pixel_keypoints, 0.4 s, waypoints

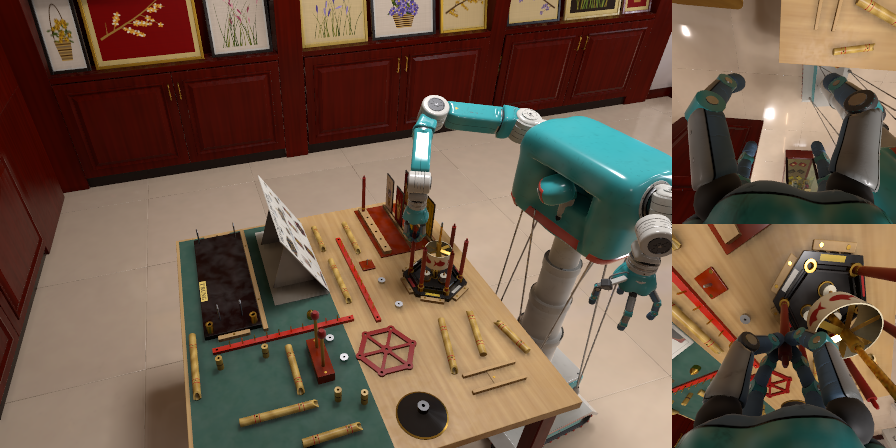R 261 45 1625, 2 82 58, 58 46 -67, 7, tips 0 -9 122, 10 0 122, 0 11 122, -10 0 122. L 664 194 1125, 2 80 60, -91 -23 34, 106, tips 0 60 123, 59 0 123, 0 -60 124, -60 0 123. Base. Camera 1178, -2 -80 -59

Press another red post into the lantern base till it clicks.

R579479506575521503578525507t500526480i464500466m500462465r536500466 L800566500751610501814636499t500500500i500500500r500500500 B500500500
